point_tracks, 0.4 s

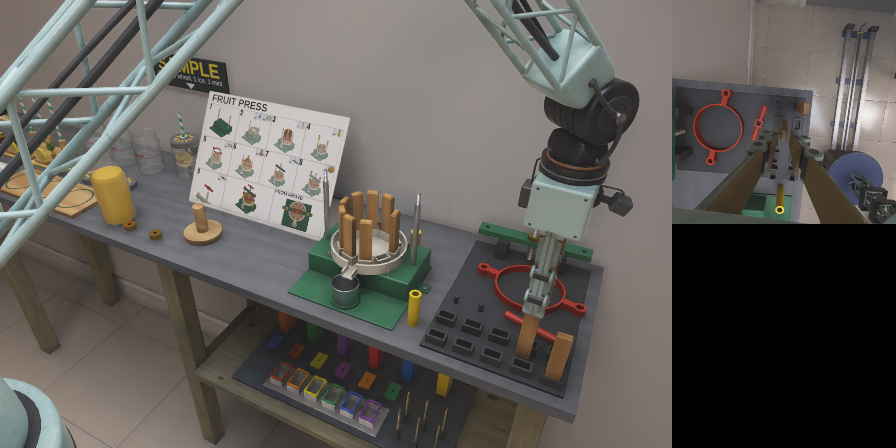R 339 124 870, 1 83 56, -53 48 -70, 22. Camera 737, -2 -83 -56
0: (552.6, 238.6, 0.803)
1: (540.1, 289.6, 0.885)
2: (533.8, 304.3, 0.855)

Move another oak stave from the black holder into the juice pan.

0: (548.6, 251.8, 0.818)
1: (536.9, 300.7, 0.899)
2: (530.5, 315.5, 0.870)
